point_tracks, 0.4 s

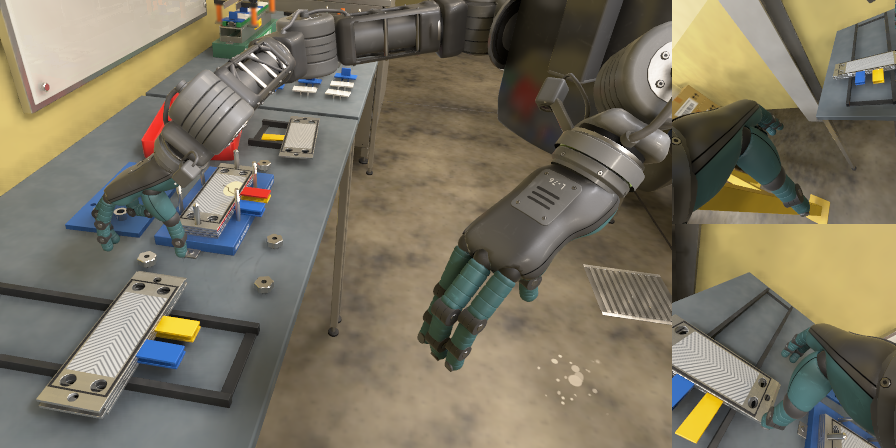R -259 27 690, -6 82 57, -99 -13 8, 85, tips 15 -3 124, 24 97 125, 6 96 125, -10 40 66. L 129 76 443, -5 83 56, 85 -26 46, 96, tips 15 12 123, 21 -106 124, 4 -106 125, -12 -107 122. Base. Camera 533, 5 -83 -56
0: (128.9, 164.5, 0.621)
1: (181.1, 247.9, 0.686)
2: (107.3, 237.5, 0.694)
3: (0.015, -0.003, 0.124)
4: (0.024, 0.097, 0.125)
5: (0.006, 0.096, 0.125)
6: (-0.010, 0.040, 0.066)
10: (518.5, 192.2, 0.376)
11: (527.7, 289.4, 0.470)
12: (432.6, 334.6, 0.416)
13: (0.015, 0.012, 0.123)
14: (0.021, -0.106, 0.124)
15: (0.004, -0.106, 0.125)
16: (-0.012, -0.107, 0.122)
base: (0.000, 0.000, 0.000)

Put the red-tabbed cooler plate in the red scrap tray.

0: (165.5, 132.2, 0.705)
1: (209.7, 209.0, 0.769)
2: (143.4, 200.5, 0.779)
4: (0.024, 0.096, 0.125)
10: (518.5, 192.1, 0.376)
11: (527.9, 289.4, 0.470)
12: (432.8, 334.7, 0.416)
